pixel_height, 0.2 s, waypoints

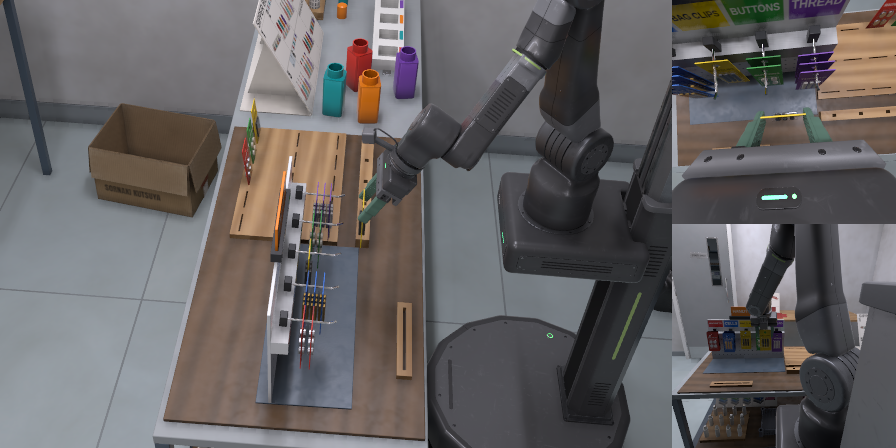R 108 1146 1296, -49 87 3, 5 -1 100, 54. Base. Camera 1375, 3 68 73, 100 -4 0

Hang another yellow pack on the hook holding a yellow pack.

R363218217499499501495 B500500500
